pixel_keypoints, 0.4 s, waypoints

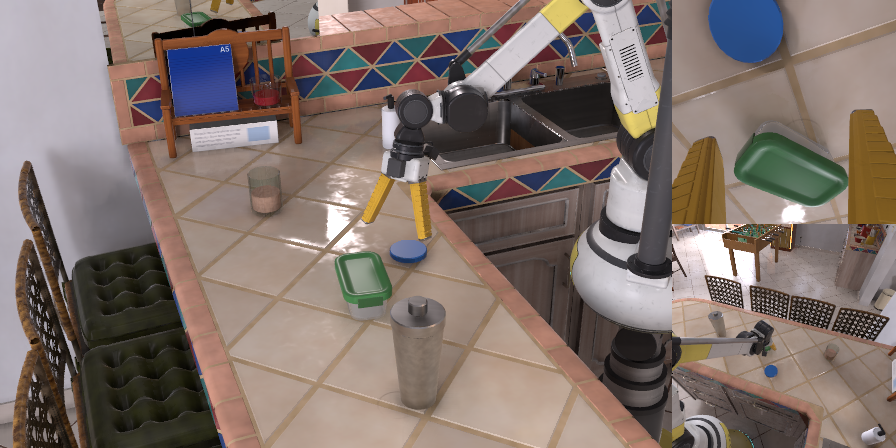R 125 16 1805, -12 95 29, 81 26 -52, 111. Camera 1001, -5 -87 -48

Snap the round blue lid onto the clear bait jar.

R591420525561477538592518521
